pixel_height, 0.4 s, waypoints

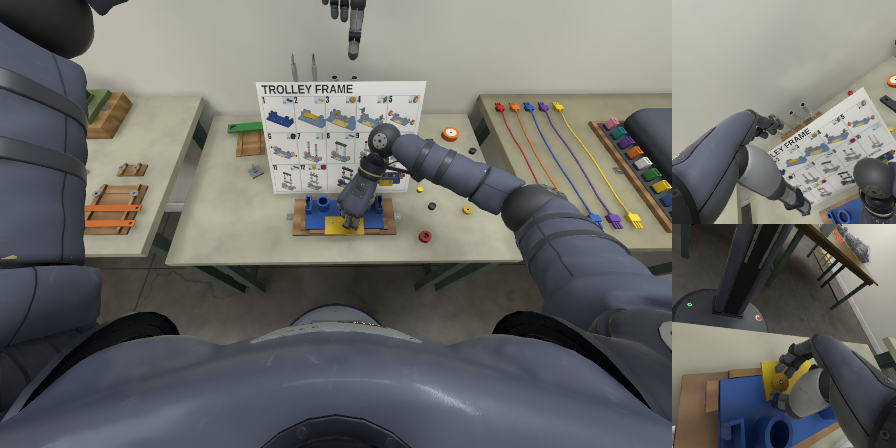R 59 568 302, 0 100 0, -57 0 -82, 23, tips 15 27 124, 24 66 125, 6 65 125, -10 40 66, -22 39 59. L 26 189 443, 0 100 0, 0 0 -100, 96, tips 15 12 123, 21 -106 124, 4 -106 125, -13 -107 122, -28 -104 102. Base. Head 0 63. Camera 613, 0 89 45, 100 0 0

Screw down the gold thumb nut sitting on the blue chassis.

R357218045500505499481t501517495i499492498m500493497r500500497l501500497 L351029424500500500500 B500500500
